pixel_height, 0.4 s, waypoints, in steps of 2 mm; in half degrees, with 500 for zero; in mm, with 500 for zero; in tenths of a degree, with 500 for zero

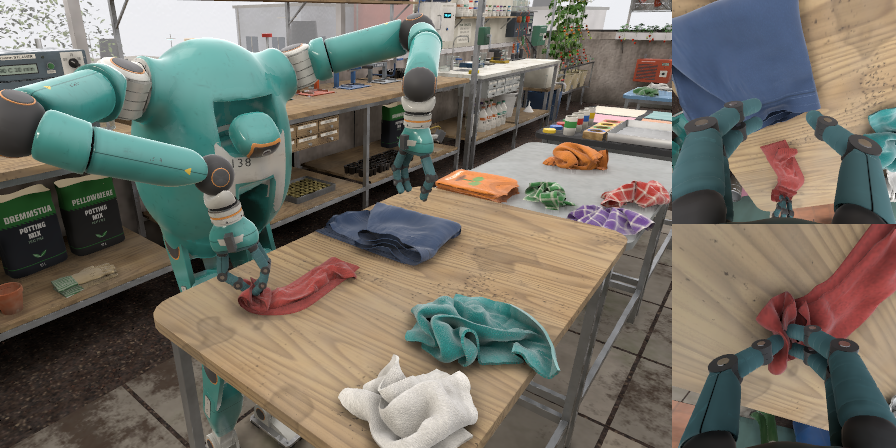R -172 481 812, 20 98 1, 98 -20 6, 1, tips 0 -8 142, 12 10 145, -12 10 145. L 175 365 1044, 0 100 0, 52 0 -85, 49, tips 0 34 146, 12 -33 147, -12 -32 147. Base. Camera 1317, 0 39 92, 100 1 0

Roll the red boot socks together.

R253279426499494516499t500517491i500484493m500485493 L413189476500500500501t500500500i500500500m500500500 B500500500
